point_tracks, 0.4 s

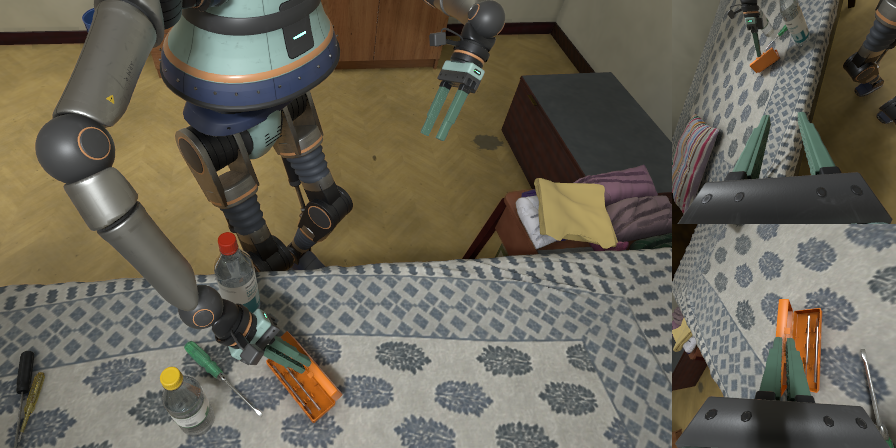R -63 253 845, 64 55 54, -66 75 4, 6. L 196 -184 927, -40 90 18, -43 -35 83, 40. Camera 896, 3 -64 -77
0: (251.4, 334.9, 0.780)
1: (304.9, 357.3, 0.844)
2: (295.6, 367.6, 0.845)
10: (460.1, 73.0, 0.906)
11: (424.4, 127.8, 0.952)
12: (442.7, 133.5, 0.902)

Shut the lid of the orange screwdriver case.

0: (255.0, 329.5, 0.780)
1: (303.9, 357.9, 0.844)
2: (293.4, 368.7, 0.842)
10: (460.1, 73.0, 0.906)
11: (424.4, 127.8, 0.952)
12: (442.7, 133.6, 0.902)
